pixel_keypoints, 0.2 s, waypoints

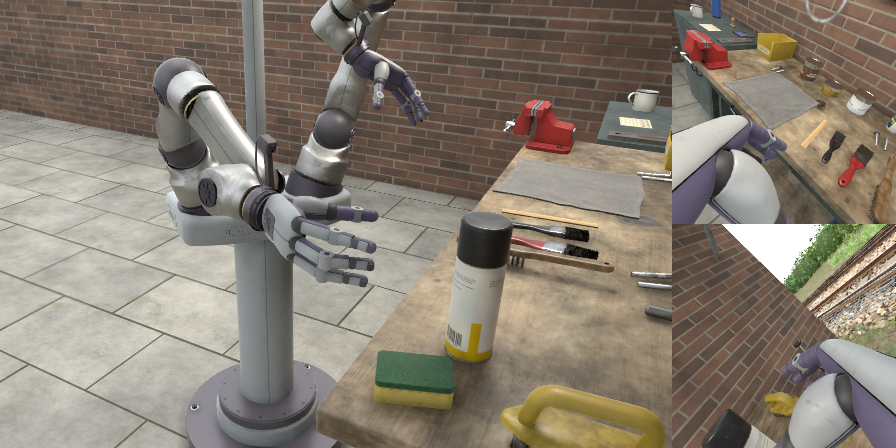R 39 13 725, 99 16 -5, -11 39 -92, 106, tips 16 -13 135, 28 115 137, 6 115 138, -18 116 134. L 140 -251 1215, 20 91 -37, -83 -4 -56, 106, tips 17 12 136, 28 -115 137, 5 -116 138, -18 -116 134. Camera 473, 3 -91 -41

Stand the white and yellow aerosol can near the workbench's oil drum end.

R434485497527479498520537498t500500500i500499500m500501500r500500500
